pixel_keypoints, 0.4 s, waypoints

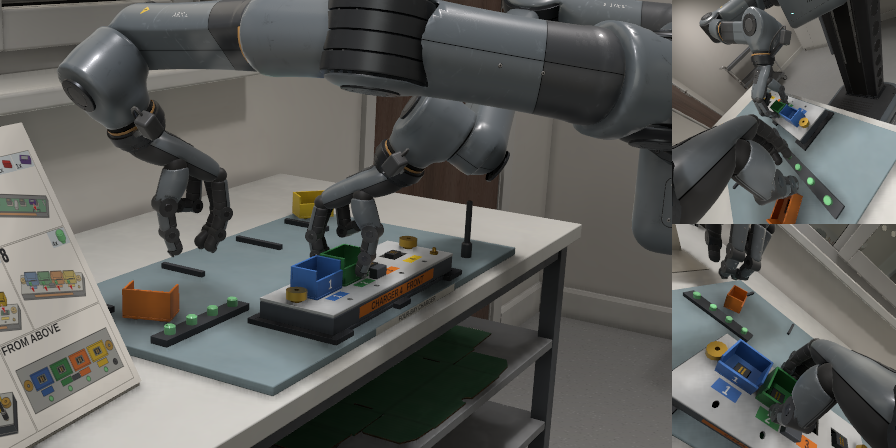R 8 48 1419, -6 97 25, -86 -18 48, 33, tips 16 21 123, 26 70 124, 6 70 124, -14 43 56. L -166 18 1283, -4 97 25, -75 14 -64, 26, tips 17 -25 124, 25 -68 125, 6 -68 125, -13 -40 66. Base. Camera 476, 4 -97 -26

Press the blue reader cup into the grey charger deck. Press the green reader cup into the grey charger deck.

R509419501516561503491552498t504532490i499483495m500485495r500500500 L353371501335529500372519502t500500500i500500500m500500500r500500499 B500500500
